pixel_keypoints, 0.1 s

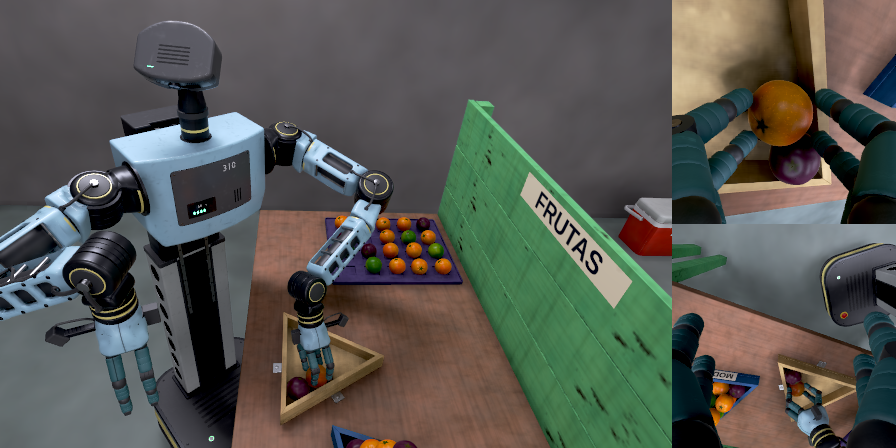R -324 231 672, -8 81 58, -44 -55 71, 112, tips 19 -66 131, 19 66 131, -19 66 131, -19 -66 131. L -46 352 1000, 9 95 31, 39 25 -88, 43, tips 19 29 131, 19 -30 131, -19 -30 131, -19 30 131. Base. Camera 928, 8 -81 -58

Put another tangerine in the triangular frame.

R283636501304763500296666500 L477625499488702496478679503t500503500i500497500m500498500r500503500 B500500500
